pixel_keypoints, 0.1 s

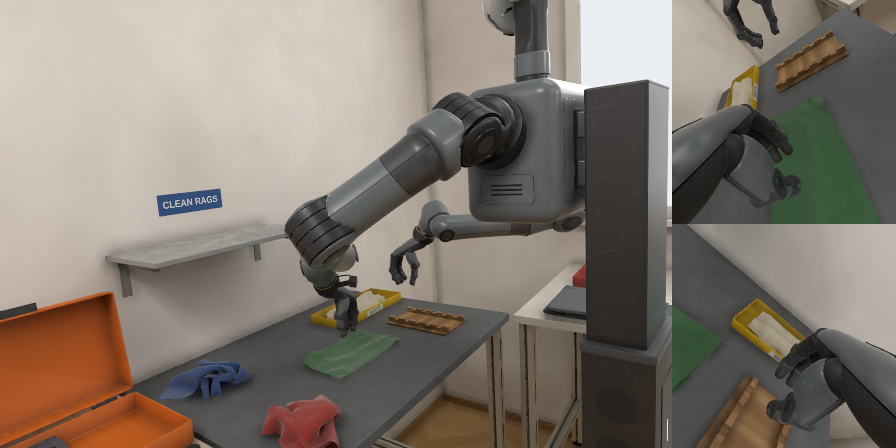R 209 168 1375, 9 99 13, -78 -1 63, 28, tips 17 25 124, 26 69 125, 6 69 125, -15 68 121. L 27 271 1187, 8 99 11, -40 13 -91, 27, tips 17 -25 123, 26 -69 125, 6 -69 125, -15 -69 121. Base. Camera 502, -8 -99 -13

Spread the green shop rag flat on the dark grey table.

R565523500t500500500i500500500m500500500r500500500 L510592504509662510517654502t500500500i500500500m500501500r500500500 B500500500
